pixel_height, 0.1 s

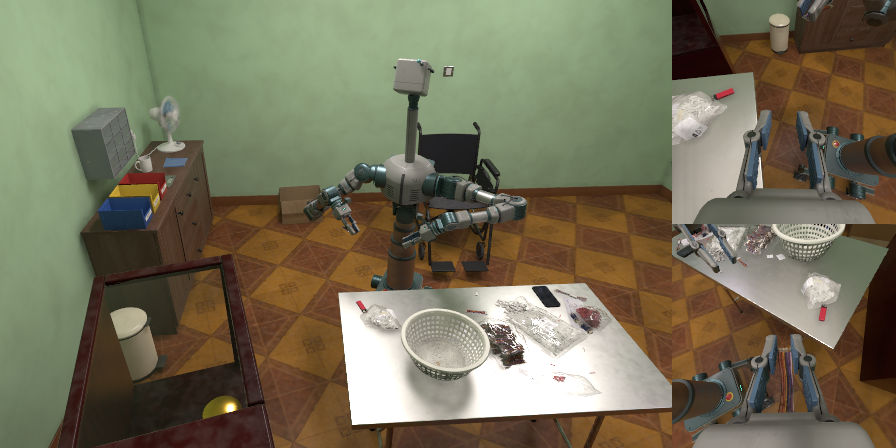R 89 1142 1840, 53 57 -63, -76 0 -65, 17. L 326 1156 1762, -81 58 12, 14 -1 99, 33. Base. Camera 1343, 0 52 86, 100 0 0

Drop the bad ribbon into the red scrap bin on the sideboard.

R354229202500500500496 L406241188500500501500 B487466481
